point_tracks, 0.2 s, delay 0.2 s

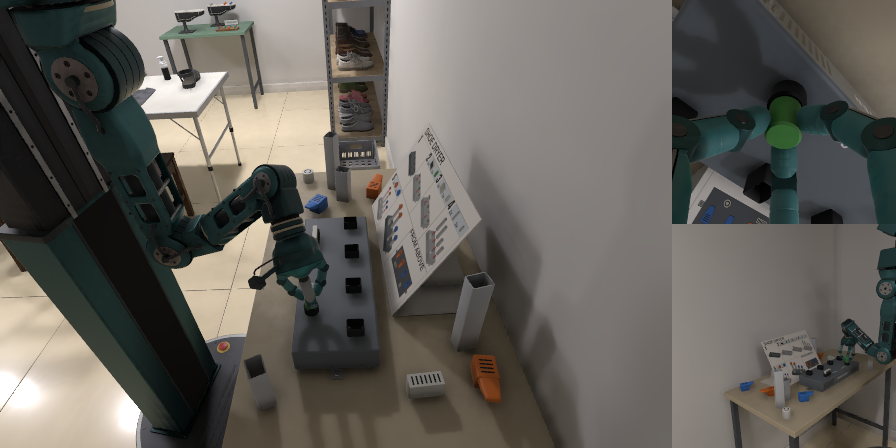R -52 144 757, 18 77 62, -26 -57 78, 19, tips 0 -19 152, 16 9 152, -13 8 152. Base. Camera 689, -6 -78 -62
0: (294.8, 251.3, 0.683)
1: (311.2, 300.8, 0.742)
2: (307.2, 287.2, 0.772)
3: (0.000, -0.019, 0.152)
4: (0.016, 0.009, 0.152)
5: (-0.013, 0.008, 0.152)
base: (0.000, 0.000, 0.000)

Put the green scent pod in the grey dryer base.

0: (295.2, 254.7, 0.688)
1: (310.7, 300.9, 0.753)
2: (308.3, 292.4, 0.772)
3: (0.000, -0.009, 0.147)
4: (0.005, -0.001, 0.145)
5: (-0.002, 0.000, 0.146)
